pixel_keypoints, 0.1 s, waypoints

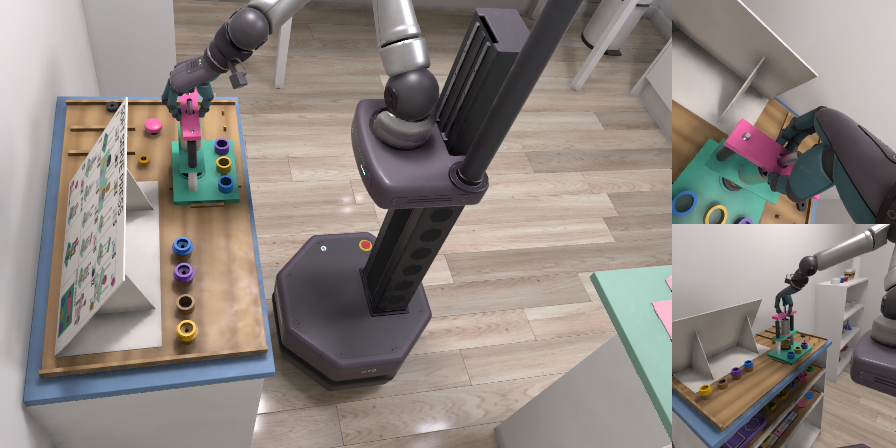R -314 -238 1238, -20 56 80, -96 5 -27, 30, tips 14 22 124, 23 67 125, 6 68 125, -10 43 56, -22 41 51. Base. Camera 1116, 17 -58 -79

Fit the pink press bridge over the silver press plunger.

R353270503362335501345335504t502528492i498486496m500486495r500499500l500500500 B500500500
